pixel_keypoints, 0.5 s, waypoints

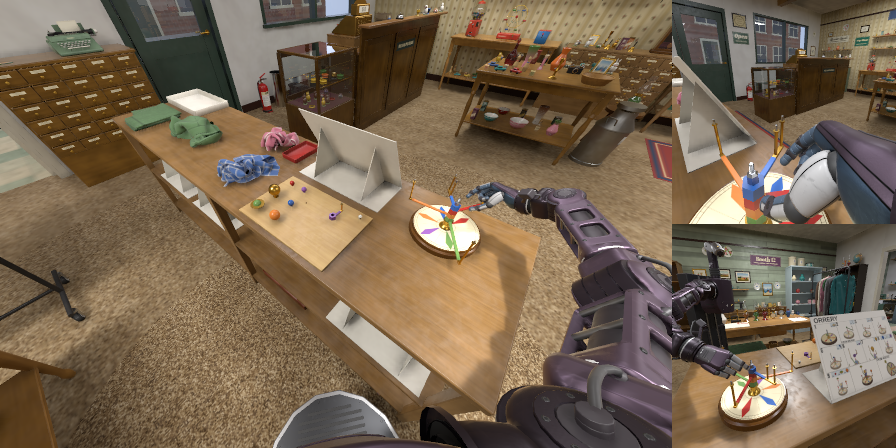R 404 -66 668, -65 34 68, 16 -81 56, 24, tips 13 15 104, 13 64 105, 5 37 62, -8 34 56, -18 32 50. Base. Head -10 47. Camera 590, 0 -68 -73

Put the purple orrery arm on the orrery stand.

R679426470631462481629448474t500503500i500497500m500500500r500500500l500501500 B500500500
